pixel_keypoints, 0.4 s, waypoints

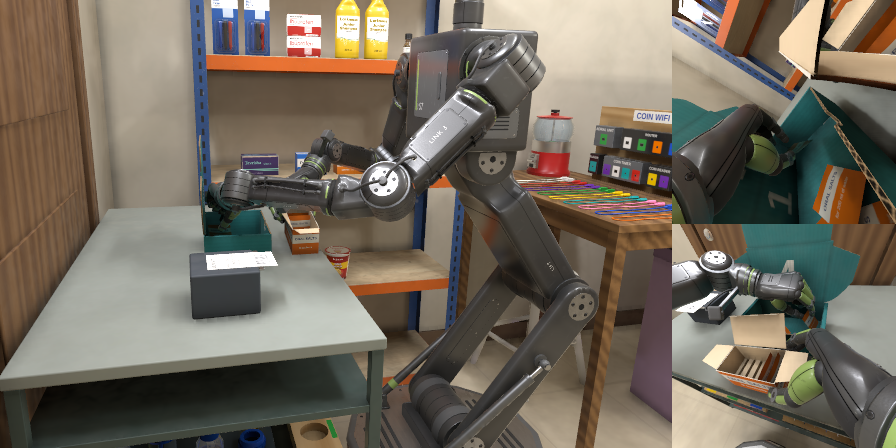R -93 -21 1274, 16 89 -44, -97 5 -24, 54, tips 15 12 124, 24 81 125, 6 81 125, -10 43 56, -22 41 51. L -263 -4 1242, -42 68 61, 7 69 -72, 6, tips 15 -32 124, 15 -62 125, 6 -43 74, -10 -40 66, -21 -39 60. Base. Camera 372, 2 -97 -26

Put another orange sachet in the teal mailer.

R454422500472484498448487501t501515498i500493500m500493499r500499500l500500500 L405416488388478489389470486t500496500i501504500m500500500r500500500l500500500 B500500500
